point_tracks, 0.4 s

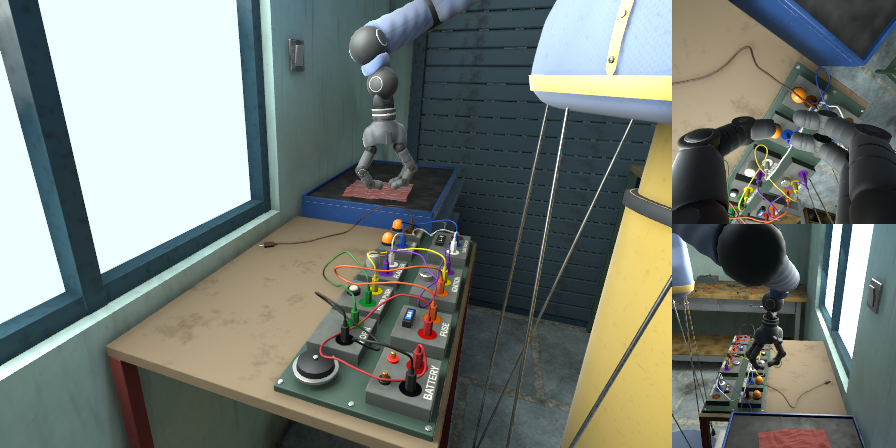R 135 -96 1064, 8 94 33, 99 -11 7, 18, tips 0 -21 159, 15 20 160, -15 20 160. Base. Camera 453, 1 -93 -36
0: (384.0, 141.5, 1.024)
1: (378.8, 187.6, 1.062)
2: (392.8, 186.2, 1.065)
3: (0.000, -0.021, 0.159)
4: (0.015, 0.020, 0.160)
5: (-0.015, 0.020, 0.160)
base: (0.000, 0.000, 0.000)

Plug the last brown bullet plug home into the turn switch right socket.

0: (374.6, 145.1, 1.030)
1: (366.3, 190.3, 1.070)
2: (379.6, 191.6, 1.053)
